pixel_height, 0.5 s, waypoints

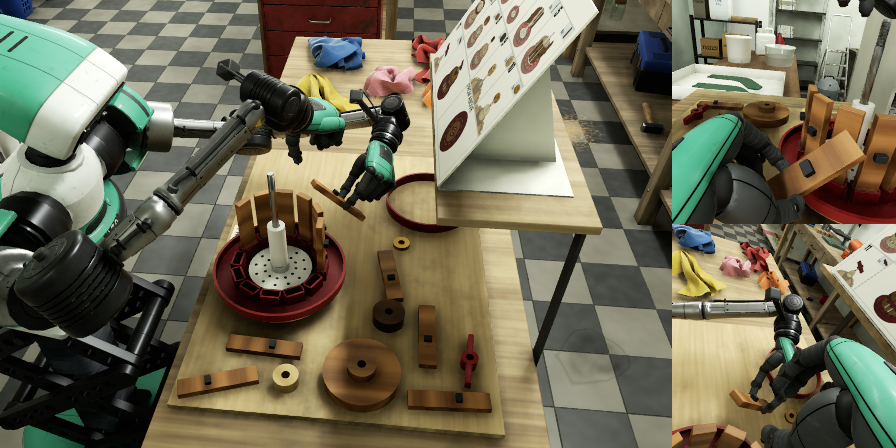R -52 539 806, -9 97 24, 64 -13 76, 34, tips 15 22 125, 23 71 126, 6 72 126, -10 40 66, -21 39 60. L 12 710 882, -64 67 -38, -26 28 92, 13, tips 15 -28 124, 14 -67 126, 7 -45 63, -10 -42 57, -22 -41 51. Base. Camera 826, -1 66 75, 100 1 0

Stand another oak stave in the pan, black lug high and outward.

R324138310504540494500t500500500i500500500m500500500r500500500l500500500 L341188193490494555487t502478493i504526491m500500501r500499499l500500500 B500500500
